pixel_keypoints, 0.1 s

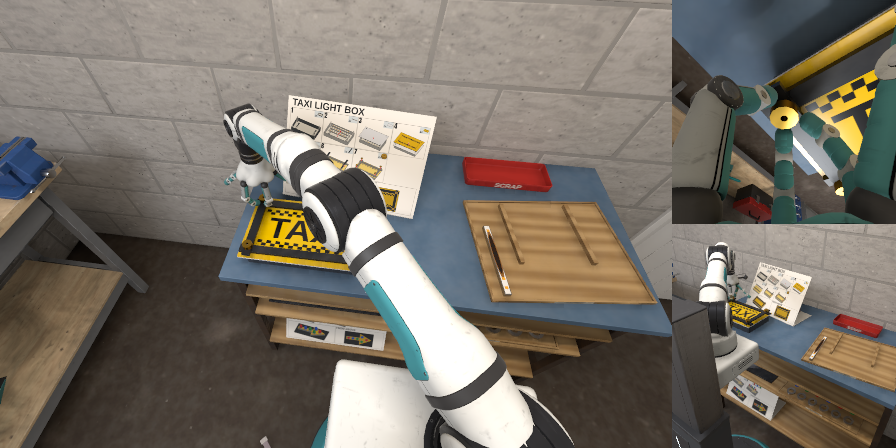R -210 -79 942, 0 60 80, -8 80 -60, 31, tips 0 -23 147, 112 -36 130, 14 19 146, -14 19 146, -112 -36 130. Base. Head 8 53. Camera 796, 0 -60 -80

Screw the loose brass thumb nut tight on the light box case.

R419412500425447501429469498t500500500i501500499m500500500r500500500l500500500 B500500500 E500500
